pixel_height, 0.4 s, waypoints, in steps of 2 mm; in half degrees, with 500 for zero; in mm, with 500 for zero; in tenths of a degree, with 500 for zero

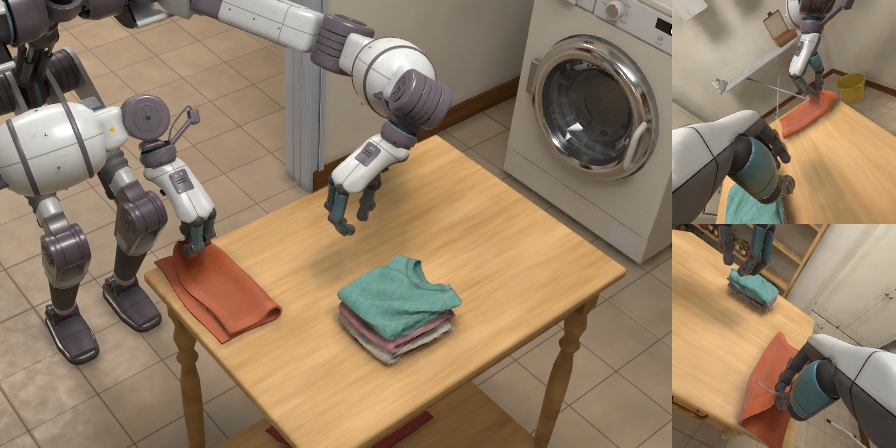R -226 1197 1292, -5 100 4, 61 6 -79, 0, tips 22 47 153, 31 66 154, 5 62 152. L 67 1134 1300, 0 100 0, 78 0 62, 20, tips 21 -38 153, 30 -79 154, 6 -79 154. Base. Camera 2073, 2 66 75, 100 -3 0

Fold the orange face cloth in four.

R188243428491500492500t504536483i498475488m501493496 L353216470500500500501t500500501i500500500m500500500 B500500500
